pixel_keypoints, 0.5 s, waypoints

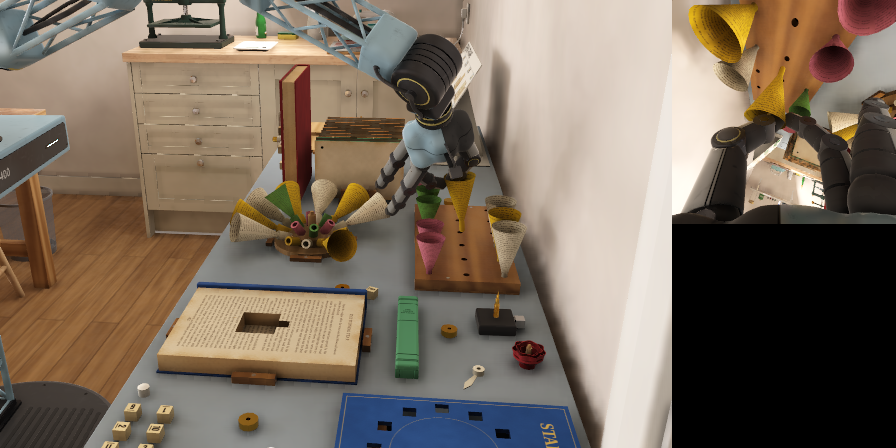R 198 -82 1243, 23 51 83, -95 29 9, 0, tips 0 -11 176, 30 109 170, 0 9 178, -30 113 167. Base. Camera 1379, 0 -92 -38

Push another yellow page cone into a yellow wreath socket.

R553356478570412482564424476t500508497i500495503m500489494r500491505 B500500500
